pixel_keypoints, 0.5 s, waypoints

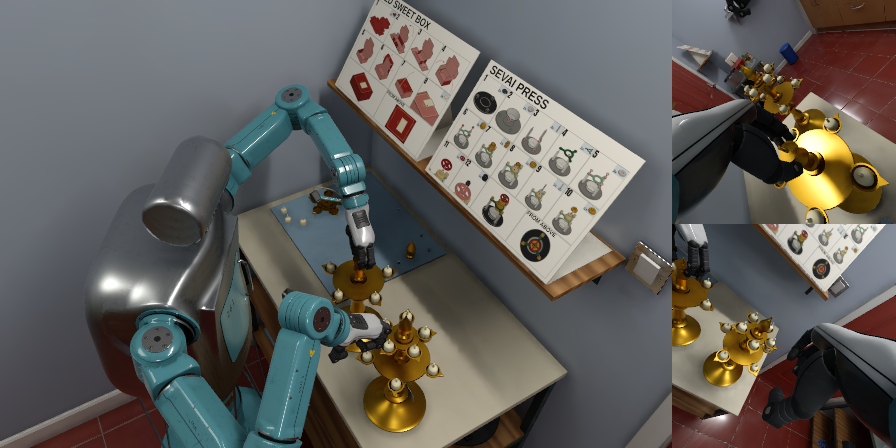R 44 243 1069, 1 71 71, 92 -28 27, 31, tips 16 15 107, 16 78 107, 6 43 74. L 57 84 1389, 1 70 71, -40 -65 65, 32, tips 15 -22 125, 24 -69 126, 6 -70 125. Base. Camera 1347, -1 -71 -71

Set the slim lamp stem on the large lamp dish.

R524633500511695501533682499t500500500i500500500m500500500 L523498499511546491533553507t500500500i500497500m500500500 B500501500
